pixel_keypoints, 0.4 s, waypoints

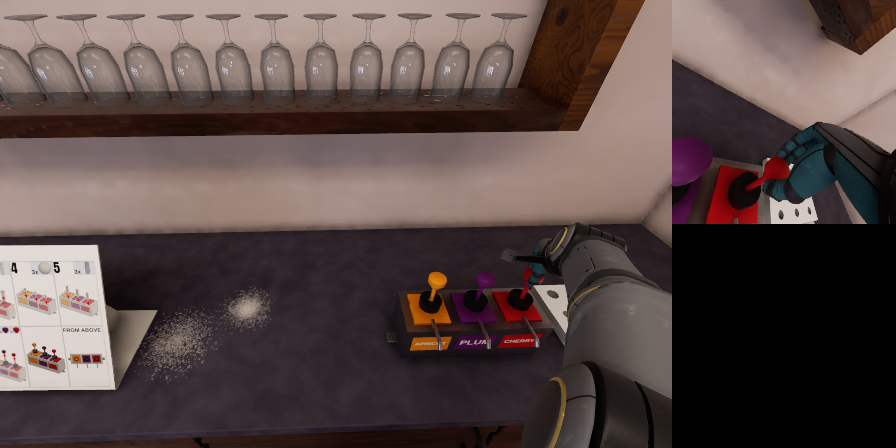R 383 96 601, 7 70 71, 52 -63 57, 27, tips 12 18 104, 17 57 105, 4 58 105. Base. Camera 662, 0 -78 -63

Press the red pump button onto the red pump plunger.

R719518513692587519693569503t504532488i500478492m500489496 B500500500
